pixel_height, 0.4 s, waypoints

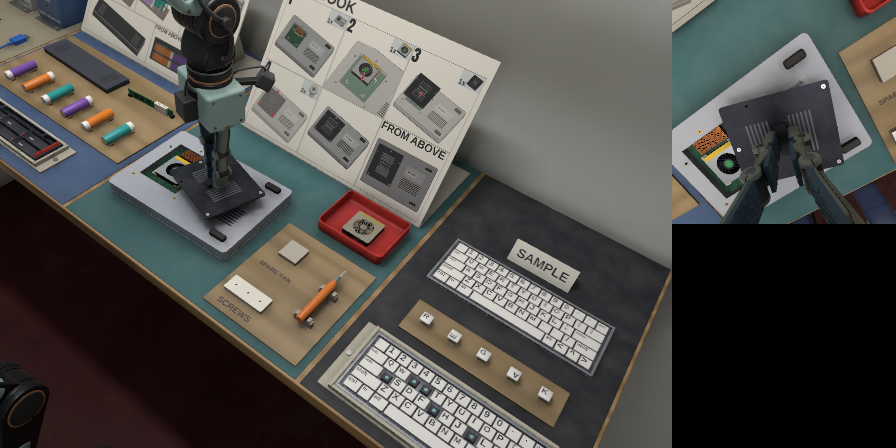R -134 663 716, 0 100 -1, 59 0 -81, 13. Base. Camera 739, 7 73 68, 100 -9 0

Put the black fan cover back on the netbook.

R195158075500570500494 B500500500
